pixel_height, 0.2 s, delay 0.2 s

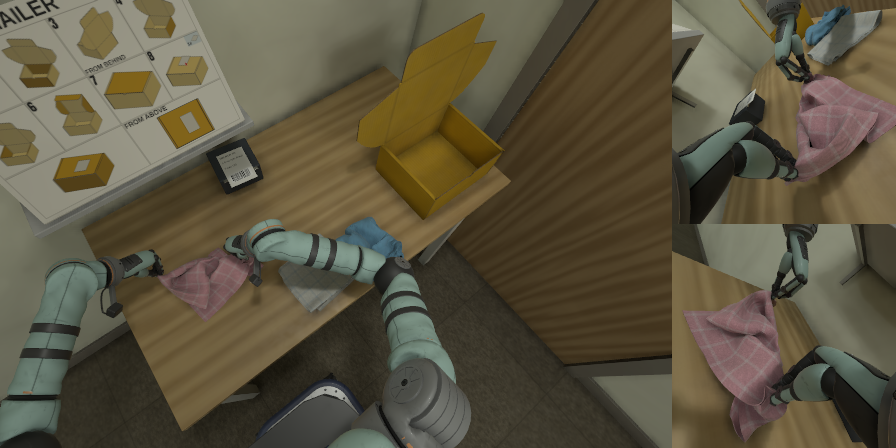R -210 840 295, 0 100 -1, -92 0 40, 0, tips 10 33 106, 15 44 106, 4 45 106. L -408 826 250, 0 100 1, -58 1 -81, 0, tips 12 -35 106, 18 -43 106, 3 -36 104. Base. Camera 897, 3 91 42, 100 -3 0

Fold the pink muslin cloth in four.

R242256057t504521493i501486495m500495498 L146274090499492499500t502481493i498511495m501503498 B500500500
